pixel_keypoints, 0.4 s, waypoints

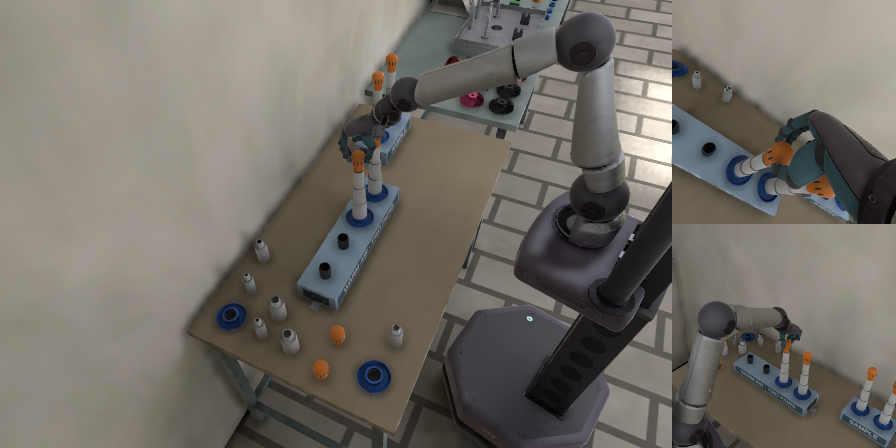R 56 -174 1223, 4 65 76, -91 -29 30, 28, tips 14 23 124, 26 65 125, 8 67 125, -10 43 56, -22 42 51. Base. Camera 1884, -6 -64 -77

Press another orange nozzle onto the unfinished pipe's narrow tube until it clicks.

R520347506527406507515401504t501512496i499493498m499494498r500500500l501499501
